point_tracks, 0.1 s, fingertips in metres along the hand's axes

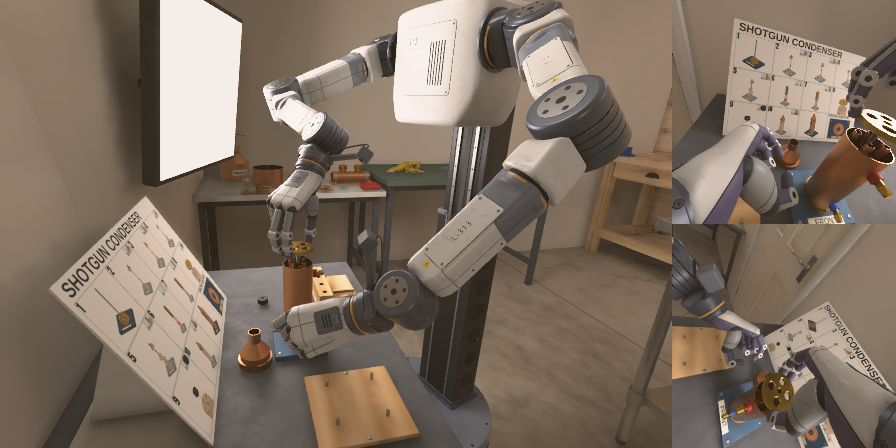R -73 39 688, -4 95 30, -55 23 -81, 50, tips 15 14 124, 24 80 125, 6 79 125, -10 42 56, -22 42 51. L -65 176 640, -32 38 87, 92 -10 38, 11, tips 18 -28 107, 18 -66 108, 6 -43 74, -10 -40 66, -21 -39 59. Base. Camera 464, 3 -95 -31
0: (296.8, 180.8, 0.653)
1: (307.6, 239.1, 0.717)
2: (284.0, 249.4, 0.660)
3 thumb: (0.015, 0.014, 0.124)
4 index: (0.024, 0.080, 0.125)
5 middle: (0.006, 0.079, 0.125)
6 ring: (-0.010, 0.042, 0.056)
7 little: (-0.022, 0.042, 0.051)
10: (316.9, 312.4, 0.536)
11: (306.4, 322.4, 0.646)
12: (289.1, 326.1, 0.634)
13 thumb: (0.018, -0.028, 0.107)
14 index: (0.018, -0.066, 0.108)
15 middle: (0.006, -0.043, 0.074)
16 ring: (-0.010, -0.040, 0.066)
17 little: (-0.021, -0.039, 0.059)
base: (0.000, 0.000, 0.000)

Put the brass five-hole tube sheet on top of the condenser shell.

0: (297.1, 181.3, 0.654)
1: (305.1, 240.5, 0.712)
2: (286.6, 248.5, 0.667)
3 thumb: (0.017, 0.036, 0.120)
4 index: (0.023, 0.067, 0.124)
5 middle: (0.006, 0.068, 0.123)
10: (316.8, 312.4, 0.535)
11: (306.4, 322.4, 0.645)
12: (289.0, 326.2, 0.633)
17 little: (-0.021, -0.039, 0.058)
